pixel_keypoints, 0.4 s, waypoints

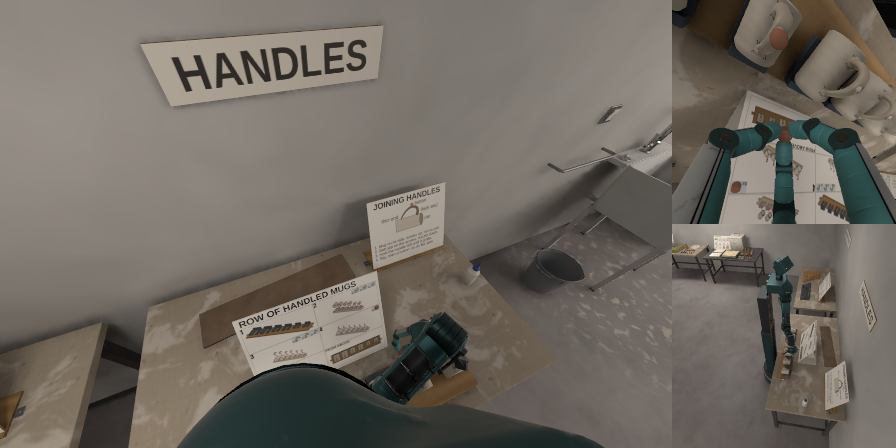R 186 354 663, -37 63 69, -84 9 -54, 11, tips 0 -12 152, 12 7 152, -12 7 152. Base. Head -22 48. Camera 892, 0 -67 -74

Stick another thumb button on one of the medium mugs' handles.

R569719394556730411549735424t500506497i492495495m508495496 B500500500
